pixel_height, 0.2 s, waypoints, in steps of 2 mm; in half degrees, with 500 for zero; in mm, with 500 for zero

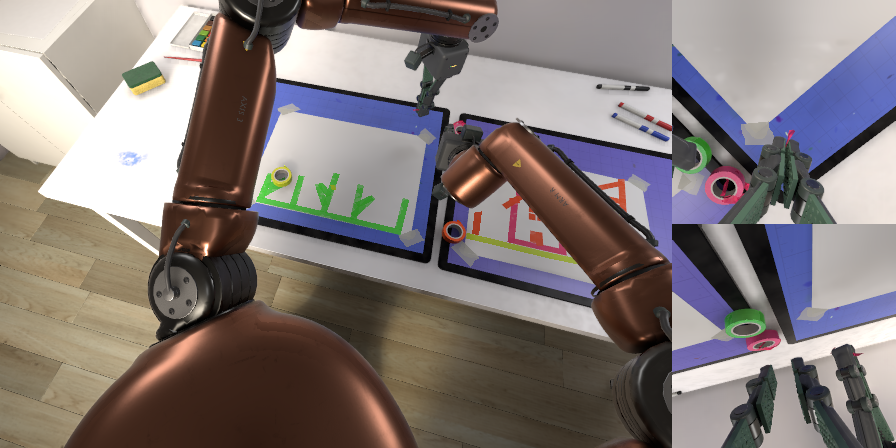R 277 581 509, 22 53 82, -97 0 26, 21. L 214 597 602, 0 100 0, -34 0 94, 1. Camera 1414, 0 90 43, 100 0 0

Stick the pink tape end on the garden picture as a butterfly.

R457132416500499500500 L387126403500501500499
